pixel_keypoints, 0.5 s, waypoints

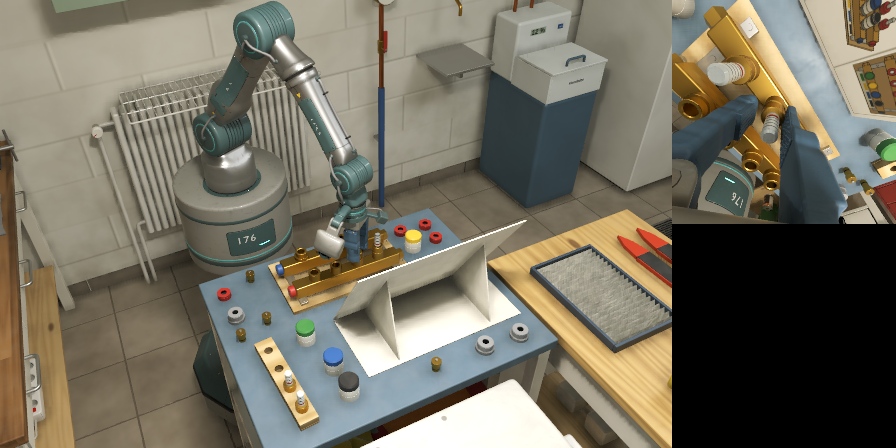R 47 82 1527, 4 78 62, -42 58 -70, 34. Base. Camera 1973, -5 -78 -63

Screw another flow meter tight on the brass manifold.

R520492498518538499524558497 B500500500
